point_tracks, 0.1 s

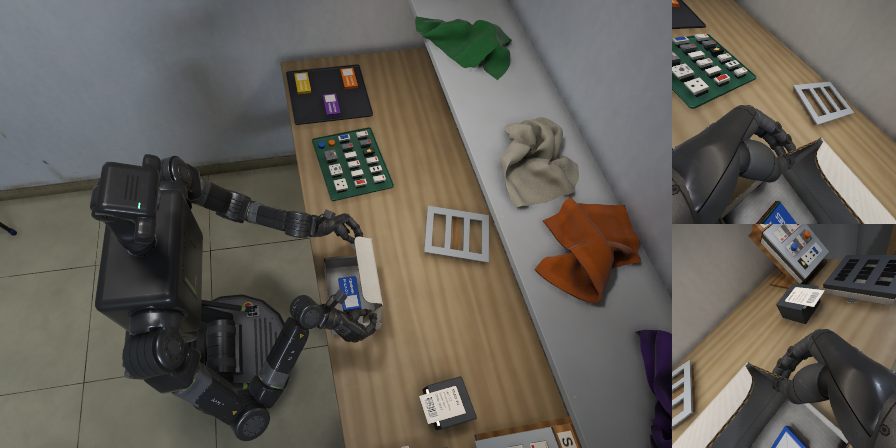R 99 263 1282, 55 -21 81, 56 81 -17, 0, tips 15 40 125, 23 53 125, 9 54 125, -10 43 56, -22 42 51. L 69 50 1395, 67 65 35, -35 70 -63, 0, tips 14 -39 124, 24 -52 124, 6 -54 124, -10 -43 56, -22 -42 51. Base. Camera 2234, 3 -47 -88
0: (347.2, 331.3, 1.185)
1: (367.4, 311.5, 1.283)
2: (371.4, 317.5, 1.280)
3: (0.015, 0.040, 0.125)
4: (0.023, 0.053, 0.125)
5: (0.009, 0.054, 0.125)
6: (-0.010, 0.043, 0.056)
7: (-0.022, 0.042, 0.051)
10: (331.3, 213.8, 1.353)
11: (356.2, 241.3, 1.389)
12: (358.2, 236.7, 1.401)
13: (0.014, -0.039, 0.124)
14: (0.024, -0.052, 0.124)
15: (0.006, -0.054, 0.124)
16: (-0.010, -0.043, 0.056)
17: (-0.022, -0.042, 0.051)
base: (0.000, 0.000, 0.000)

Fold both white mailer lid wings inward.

0: (338.9, 330.1, 1.207)
1: (363.2, 308.2, 1.294)
2: (366.6, 314.3, 1.293)
3: (0.019, 0.060, 0.117)
4: (0.022, 0.045, 0.121)
5: (0.005, 0.039, 0.117)
6: (-0.010, 0.044, 0.055)
10: (325.5, 220.9, 1.365)
11: (353.9, 246.4, 1.388)
12: (355.5, 242.1, 1.402)
13: (0.018, -0.058, 0.117)
14: (0.022, -0.045, 0.122)
15: (0.006, -0.043, 0.119)
